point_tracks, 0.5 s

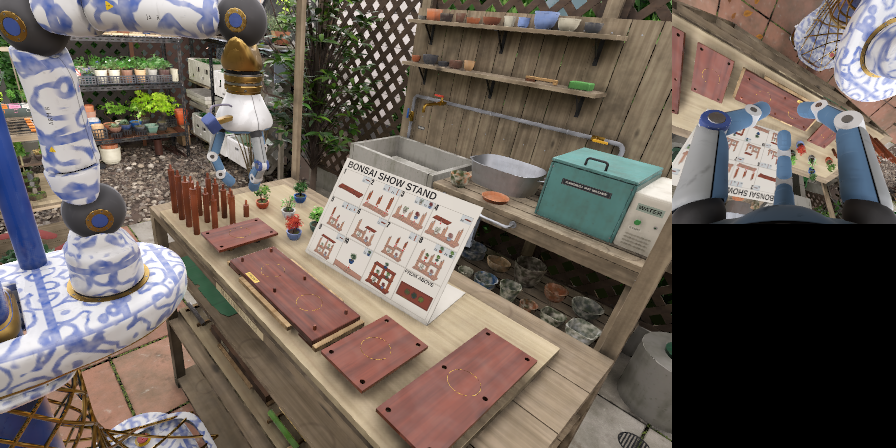R -160 -81 709, -8 89 46, -64 -40 66, 37, tips 0 -27 146, 22 13 146, -23 13 146. Base. Camera 640, 8 -89 -46
0: (243.1, 108.7, 0.654)
1: (252.8, 182.7, 0.691)
2: (237.2, 172.3, 0.728)
3: (0.000, -0.027, 0.146)
4: (0.022, 0.013, 0.146)
5: (-0.023, 0.013, 0.146)
base: (0.000, 0.000, 0.000)

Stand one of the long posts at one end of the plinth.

0: (228.8, 98.4, 0.717)
1: (238.4, 166.7, 0.753)
2: (224.6, 157.9, 0.791)
3: (0.000, -0.026, 0.145)
4: (0.023, 0.014, 0.146)
5: (-0.023, 0.014, 0.146)
